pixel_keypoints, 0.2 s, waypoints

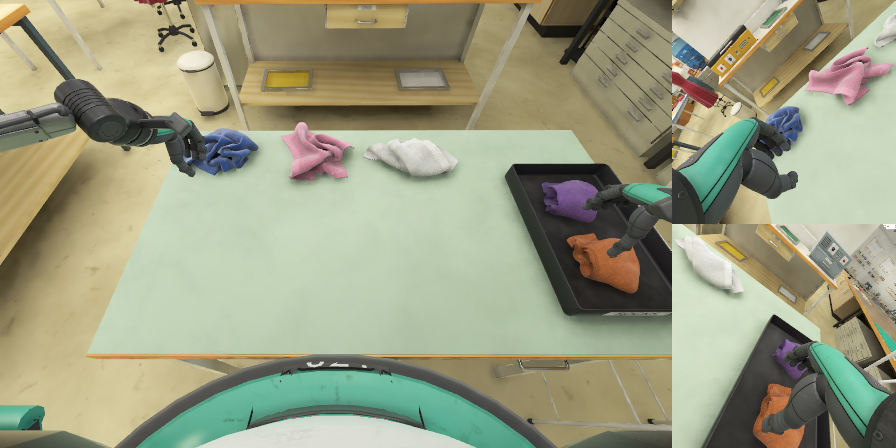R 508 5 533, 0 54 84, 10 -84 53, 89, tips 15 -5 124, 21 98 125, 4 98 125, -13 99 121, -27 95 107. L -300 -130 595, 0 54 84, -12 83 -54, 32, tips 15 -23 124, 21 -70 125, 4 -70 125, -12 -71 122, -27 -72 109. Base. Head 0 54. Camera 1372, 0 -54 -84

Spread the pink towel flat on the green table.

R823440501773537504752469498t500499500i500501500m500501500l499503498 L330335507354420509363397503t500500500i500500500m500499500r500500500l499501501 B500500500
